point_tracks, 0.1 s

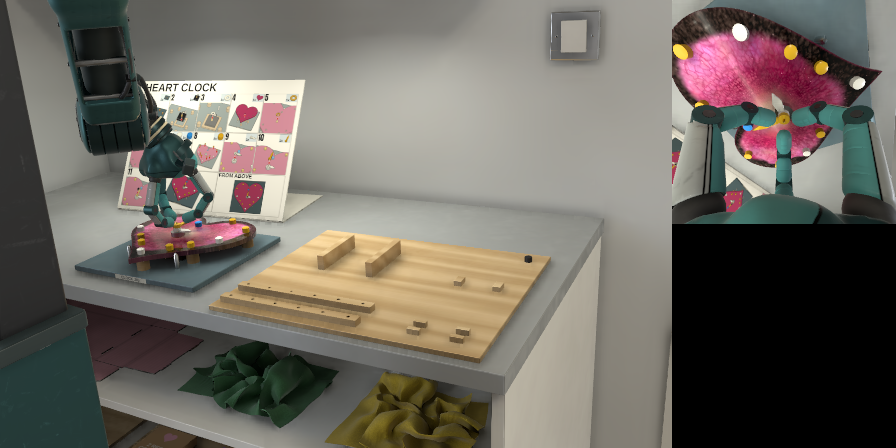R -284 0 1290, 7 95 31, -99 9 -6, 21, tips 0 -19 136, 16 9 136, -16 9 136. Base. Camera 1314, -7 -95 -32
0: (166.3, 157.4, 1.252)
1: (187.2, 222.0, 1.291)
2: (163.9, 224.1, 1.288)
3: (0.000, -0.019, 0.136)
4: (0.016, 0.009, 0.136)
5: (-0.016, 0.009, 0.136)
base: (0.000, 0.000, 0.000)

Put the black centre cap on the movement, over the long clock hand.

0: (166.1, 156.1, 1.251)
1: (187.4, 220.8, 1.290)
2: (163.4, 222.9, 1.288)
3: (0.000, -0.020, 0.136)
4: (0.017, 0.010, 0.137)
5: (-0.017, 0.010, 0.136)
